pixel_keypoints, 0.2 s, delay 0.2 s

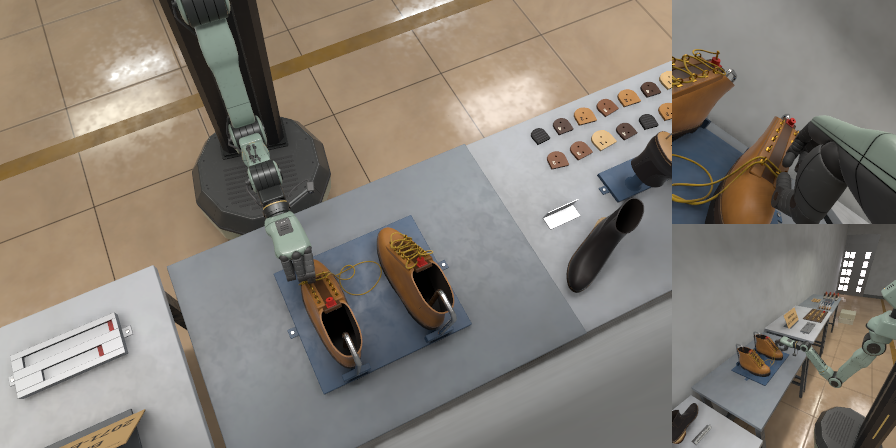R -64 128 1172, 24 86 45, 26 39 -88, 2, tips 22 42 128, 24 73 132, 8 52 90, -13 48 80. Camera 1236, -2 -39 -92

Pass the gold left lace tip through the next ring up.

R440520496464577492465581497t500500500i500498499m500500500r500501500
